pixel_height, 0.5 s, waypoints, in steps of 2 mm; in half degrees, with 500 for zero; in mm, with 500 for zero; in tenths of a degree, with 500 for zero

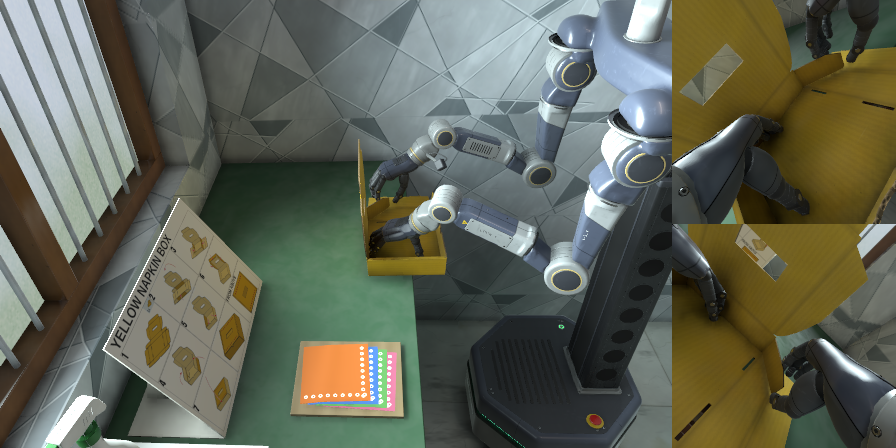R 95 888 1236, -21 98 -3, -96 -22 -16, 34, tips 15 23 125, 21 72 126, 4 72 125, -12 72 122, -28 73 109. L 109 917 1037, -1 100 5, 89 3 -46, 96, tips 16 15 122, 21 -106 124, 4 -114 124, -12 -107 121, -28 -102 104. Base. Camera 1730, -4 62 79, 100 6 0

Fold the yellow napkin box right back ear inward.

R393209419494484523499t500500500i501498499m500500500r500500500 L400255399499500496497t499487503i500500501m501524503r500500500l500498498 B500500500
